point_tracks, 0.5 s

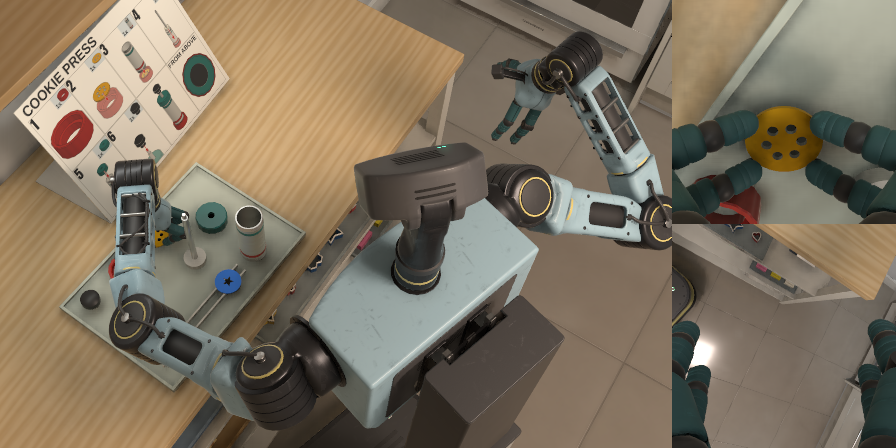R 312 -221 1650, -29 18 94, 10 -97 22, 112, tips 19 -66 131, 19 66 131, -19 66 131, -19 -66 131. L -351 28 1785, -2 49 87, 100 -6 5, 29, tips 19 22 109, 19 -22 109, -19 -22 109, -19 22 109. Base. Camera 1584, 1 -49 -87
0: (541.1, 79.1, 1.537)
1: (505.4, 135.4, 1.636)
2: (510.0, 66.9, 1.664)
3: (0.019, -0.066, 0.131)
4: (0.019, 0.066, 0.131)
5: (-0.019, 0.066, 0.131)
6: (-0.019, -0.066, 0.131)
10: (145.3, 206.3, 1.681)
11: (167.9, 236.4, 1.786)
12: (143.0, 237.9, 1.784)
13: (0.019, 0.022, 0.109)
14: (0.019, -0.022, 0.109)
15: (-0.019, -0.022, 0.109)
16: (-0.019, 0.022, 0.109)
base: (0.000, 0.000, 0.000)

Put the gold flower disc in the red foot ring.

0: (541.2, 79.3, 1.537)
1: (505.5, 135.6, 1.635)
2: (510.1, 67.0, 1.664)
10: (113.6, 200.1, 1.617)
11: (135.3, 232.0, 1.723)
12: (117.1, 233.0, 1.721)
13: (0.019, 0.017, 0.106)
14: (0.019, -0.013, 0.104)
15: (-0.019, -0.013, 0.104)
16: (-0.019, 0.013, 0.104)
